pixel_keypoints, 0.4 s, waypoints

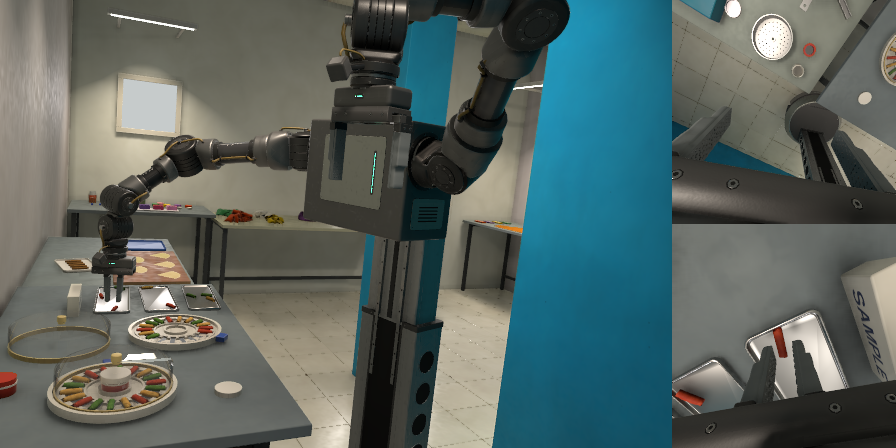R -647 213 1516, -9 99 13, -99 -7 -16, 20. L 39 -68 737, -9 99 13, -66 -16 74, 110. Base. Camera 509, 9 -99 -13

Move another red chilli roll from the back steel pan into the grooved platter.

R281560504287621504273620505 L535297500 B500500500
